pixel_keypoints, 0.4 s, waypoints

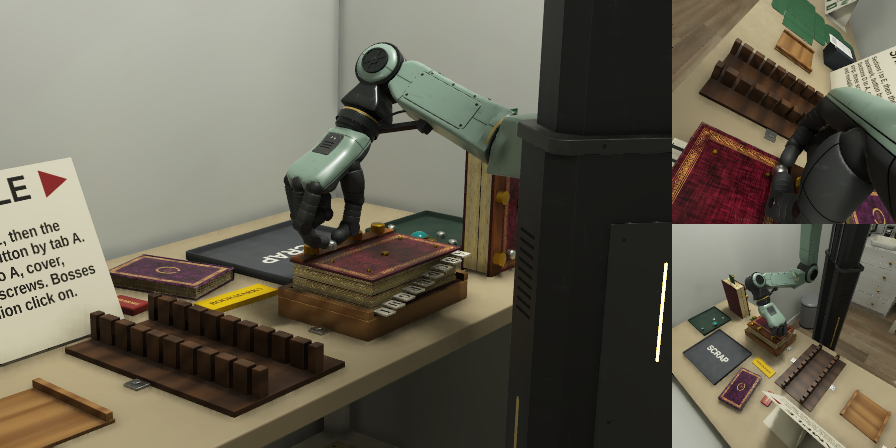R -12 32 1561, -1 97 26, -75 16 -64, 2, tips 23 40 129, 24 69 131, 8 54 76, -13 51 67. Base. Camera 535, 1 -97 -26

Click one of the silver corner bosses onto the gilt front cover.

R493425500497548499488551501t501507497i501493497m500500500r500500500 B500500500
